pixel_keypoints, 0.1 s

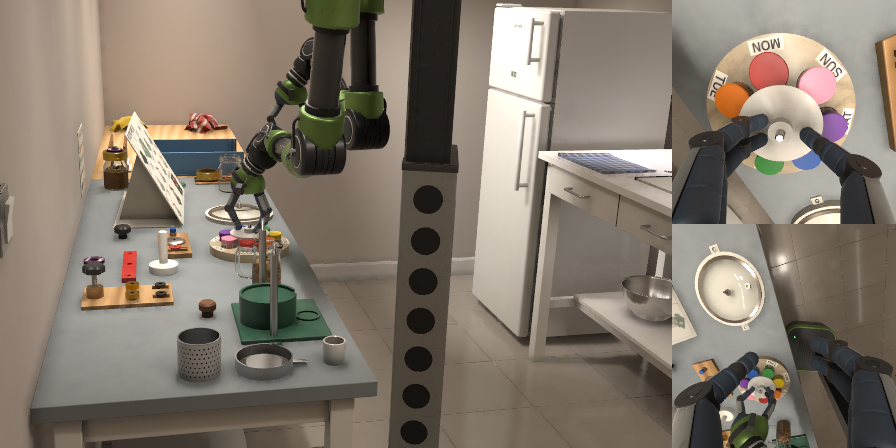R -127 -249 2298, -3 96 28, 100 1 6, 56, tips 0 -37 145, 12 36 147, -12 36 146. L -226 3 2116, -3 96 28, -96 -10 25, 34, tips 0 26 145, 12 -25 147, -12 -25 147. Base. Camera 665, 3 -96 -28

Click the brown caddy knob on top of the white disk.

R455302500440366500469367500t500501500i500500500m500500501 L412422497400489497423492497t500502500i500498500m500498500 B500500500
